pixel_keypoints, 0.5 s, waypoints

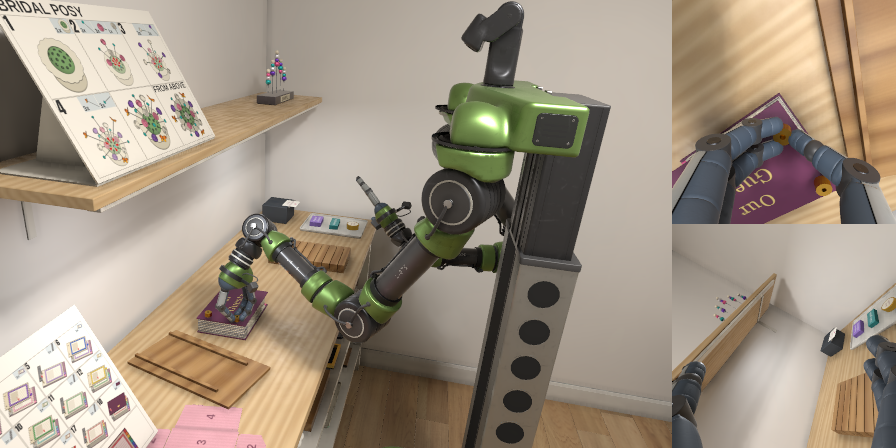R 101 -76 1525, -40 -50 77, 38 67 64, 126, tips 0 -83 141, 12 82 142, -12 82 142. L -260 238 1276, -6 93 36, -77 19 -61, 4, tips 0 13 144, 12 -10 145, -12 -7 145. Base. Camera 760, 6 -93 -36

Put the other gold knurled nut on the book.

R550490500i500500500m500499500 L400573500397634505403634495t500479490i500520490m500518491 B500500500
